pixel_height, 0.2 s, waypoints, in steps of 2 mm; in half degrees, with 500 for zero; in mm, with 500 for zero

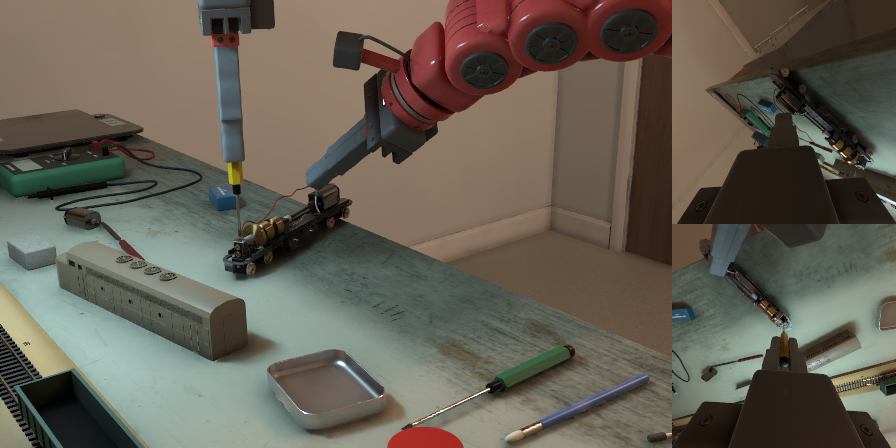R -94 169 715, 0 100 1, 18 1 -98, 10. L -23 231 835, -62 62 48, 1 61 -79, 0. Camera 1140, -1 32 95, 100 3 0

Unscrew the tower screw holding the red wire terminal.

R232146485499500500491 L319177453500500499501
